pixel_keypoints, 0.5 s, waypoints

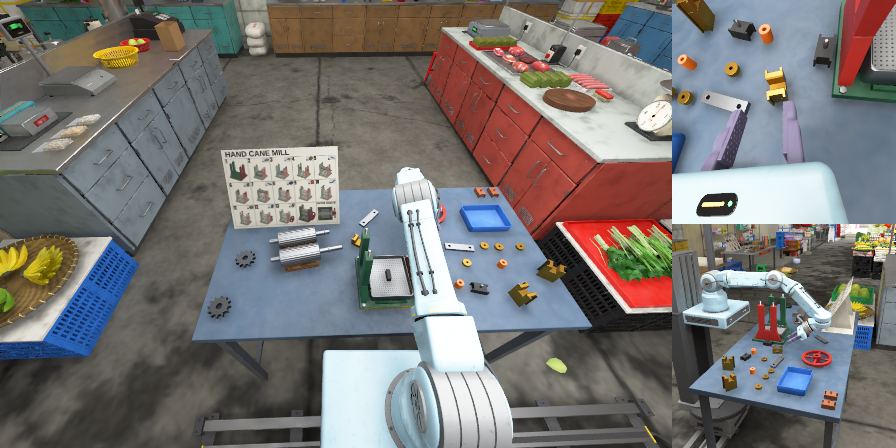R 321 25 900, 28 95 -13, -95 25 -20, 44. Base. Head 0 49. Camera 780, 0 -65 -76

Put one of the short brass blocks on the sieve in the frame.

R580490520598534517582541518 B500500500
